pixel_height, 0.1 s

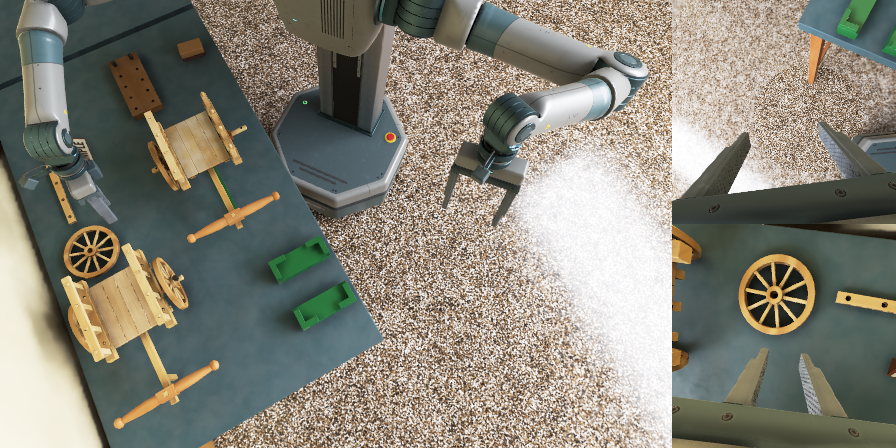R -584 1060 382, 2 97 -24, -54 21 81, 46. L 293 917 330, -2 95 -30, -90 11 41, 100. Base. Camera 1136, 0 95 31, 100 0 0

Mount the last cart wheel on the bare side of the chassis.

R094228071488510544500 L470210219500500500500 B500500500
